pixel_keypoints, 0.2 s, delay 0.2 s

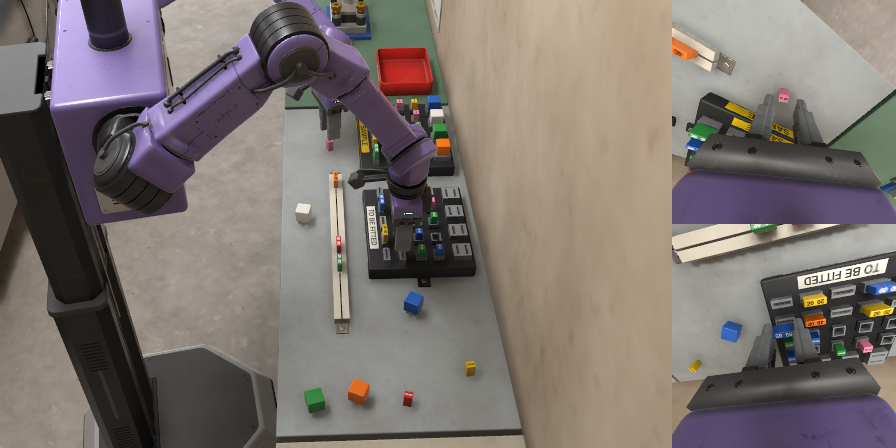R 123 25 1459, 0 72 70, -3 -70 72, 28. L -13 -212 1748, 0 71 70, -39 -64 66, 30. Base. Camera 1987, -1 -72 -70

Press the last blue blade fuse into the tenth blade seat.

R570450505566528511566516498 L493290500 B500500500
